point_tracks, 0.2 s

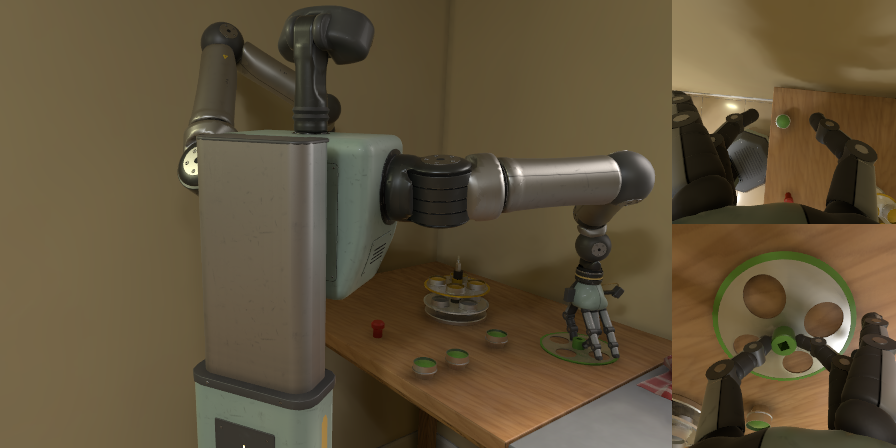R 589 277 1335, -3 97 23, 27 23 -94, 23, tips 0 -21 145, 23 89 140, 0 20 146, -23 89 140. L -111 -60 1547, -30 75 58, 81 -12 57, 59, tips 0 40 145, 23 -101 131, 0 -38 147, -23 -102 129. Base. Camera 582, 1 -98 -22
0: (585.7, 290.7, 1.308)
1: (573.2, 333.9, 1.356)
2: (585.4, 341.5, 1.315)
3: (0.000, -0.021, 0.145)
4: (0.023, 0.089, 0.140)
5: (0.000, 0.020, 0.146)
6: (-0.023, 0.089, 0.140)
10: (307.1, 166.6, 1.478)
11: (307.2, 200.2, 1.570)
12: (283.0, 202.9, 1.525)
13: (0.000, 0.040, 0.145)
14: (0.023, -0.101, 0.131)
15: (0.000, -0.038, 0.147)
16: (-0.023, -0.102, 0.129)
base: (0.000, 0.000, 0.000)

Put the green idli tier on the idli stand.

0: (585.8, 288.9, 1.306)
1: (575.3, 333.5, 1.347)
2: (583.4, 338.5, 1.320)
3: (0.000, -0.008, 0.140)
4: (0.023, 0.085, 0.142)
5: (0.000, 0.000, 0.139)
6: (-0.023, 0.088, 0.140)
10: (307.1, 166.6, 1.478)
11: (307.3, 200.2, 1.570)
12: (283.0, 202.9, 1.525)
13: (0.000, 0.040, 0.146)
14: (0.023, -0.104, 0.128)
